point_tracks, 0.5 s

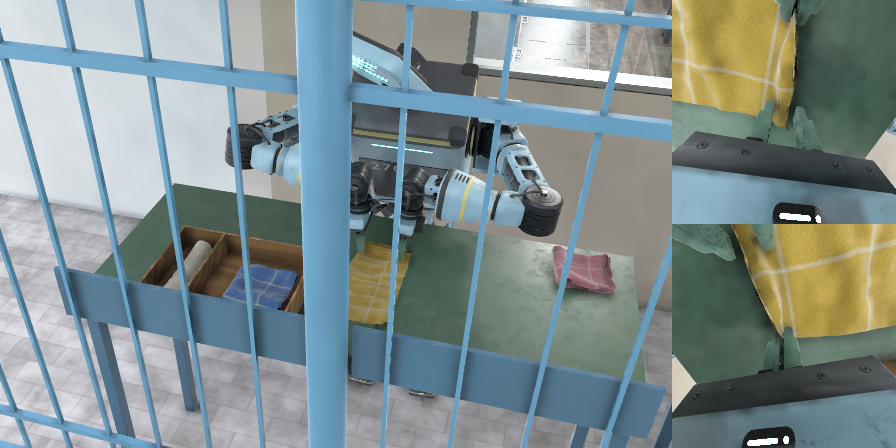R 70 60 1897, 8 83 55, -27 55 -79, 3. L 175 70 1885, -8 80 59, 28 -55 79, 29. Base. Camera 1170, 0 -82 -58
0: (358.4, 207.7, 1.831)
1: (362.0, 243.1, 1.906)
2: (360.0, 247.9, 1.888)
10: (407.3, 212.8, 1.813)
11: (402.7, 244.0, 1.904)
12: (399.0, 254.7, 1.865)
base: (0.000, 0.000, 0.000)

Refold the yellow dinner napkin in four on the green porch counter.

0: (358.4, 207.7, 1.831)
1: (361.9, 243.3, 1.905)
2: (360.1, 247.6, 1.889)
10: (408.1, 210.4, 1.822)
11: (404.1, 239.9, 1.919)
12: (399.1, 254.2, 1.867)
